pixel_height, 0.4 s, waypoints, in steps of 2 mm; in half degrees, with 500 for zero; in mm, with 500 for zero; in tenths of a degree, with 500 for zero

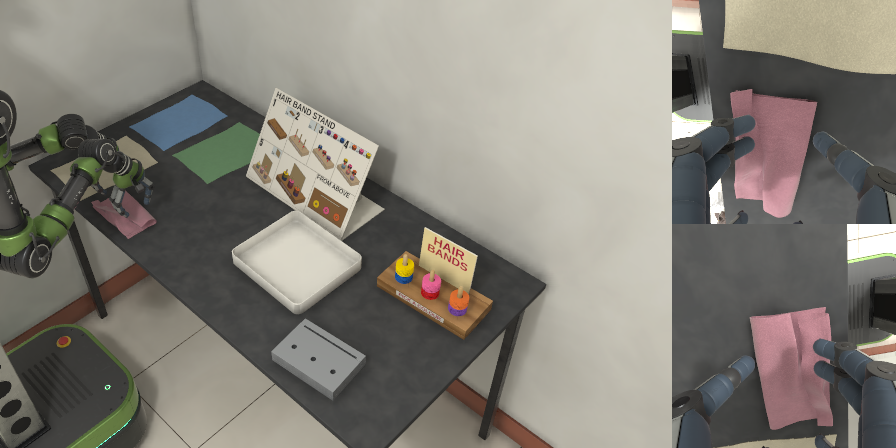R -590 1364 1522, -3 100 -2, -75 -4 -66, 56, tips 0 -37 146, 12 36 147, -12 36 146. L -680 1364 1623, -1 100 -1, 71 2 70, 55, tips 0 37 145, 12 -35 146, -12 -36 147. Base. Camera 2214, 0 69 73, 100 0 0

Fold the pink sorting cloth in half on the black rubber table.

R140213404497498504501t500500500i500500500m500500500 L118191403498499502501t500500500i500501500m500501500 B500500500
